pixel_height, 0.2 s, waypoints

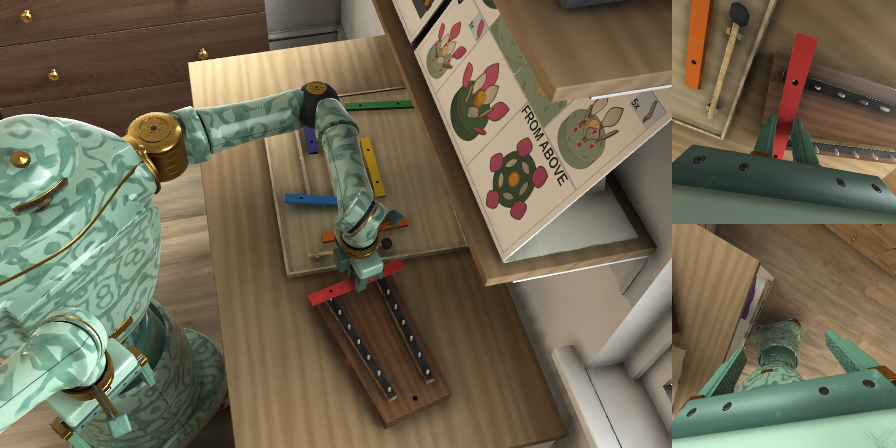R -315 916 327, 0 100 0, -61 0 -79, 110. L 38 1117 661, 0 100 -1, 42 0 -91, 21. Base. Camera 1206, 0 82 58, 100 0 0

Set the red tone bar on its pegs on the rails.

R114409290 L356278089500500500479 B500500500
